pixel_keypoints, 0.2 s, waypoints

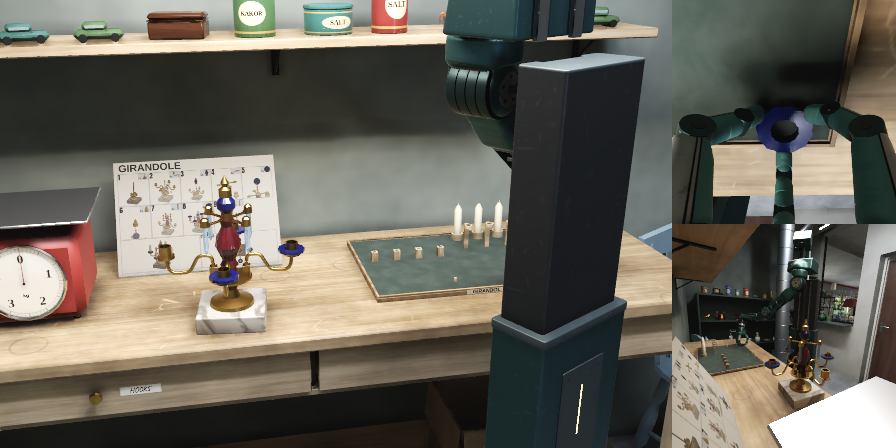R 563 114 1826, 1 94 34, 94 10 -33, 49, tips 0 -31 152, 27 16 152, -32 18 152. Base. Camera 761, -1 -94 -34

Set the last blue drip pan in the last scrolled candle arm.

R728490498712556497735560500t500511496i485493494m519489493 B500500501
